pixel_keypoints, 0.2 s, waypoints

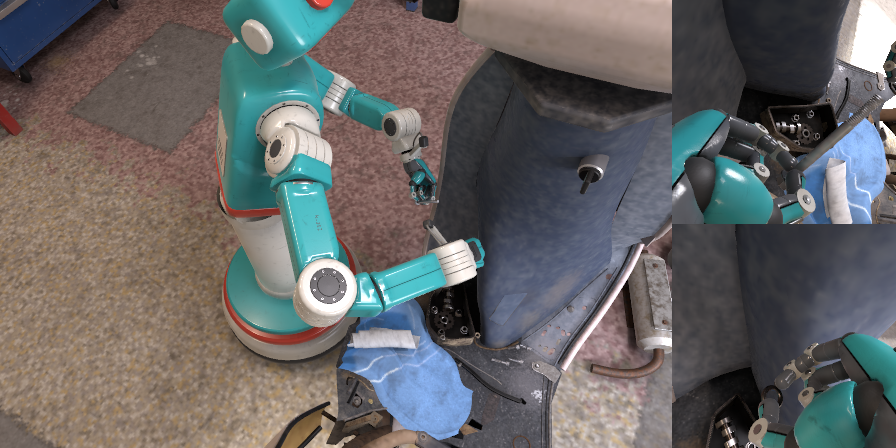R 218 52 918, -18 20 96, 91 -33 24, 4, tips 12 20 72, 12 39 73, 4 29 43, -6 28 38, -14 27 35. L 165 -39 992, -25 93 -26, -82 -35 -45, 0, tips 11 -24 72, 12 -34 73, 4 -29 43, -6 -28 38, -14 -28 35. Camera 1342, -11 -55 -83

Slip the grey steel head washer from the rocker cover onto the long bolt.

R653504476613514480622510479t501506497i502494497m500500501r500500500l500500500 L597386487581467490592473492t500495498i501505497m500500500r500500500l500500500
